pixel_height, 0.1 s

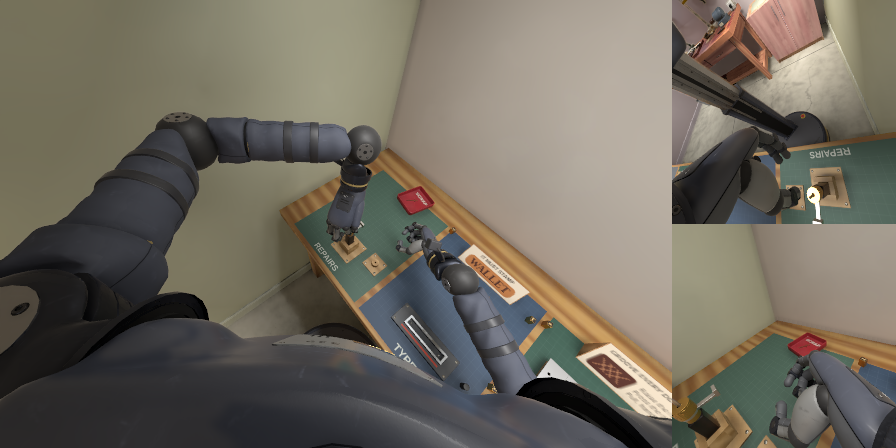R 196 616 311, -63 68 36, 50 0 87, 11, tips 18 28 106, 17 65 108, 7 43 74, -10 41 66, -21 39 59. L 19 511 301, 14 97 19, 44 -23 87, 40, tips 15 -19 125, 24 -74 125, 6 -75 126, -10 -41 65, -22 -40 58. Base. Head 12 60. Camera 735, 0 86 50, 100 0 0

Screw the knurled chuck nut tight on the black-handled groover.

R399237119t499501500i500500500m500500499r500500501l501500499 L337226233510500492499t500500500i500500500m500500500r500500501l500500500 B500500500
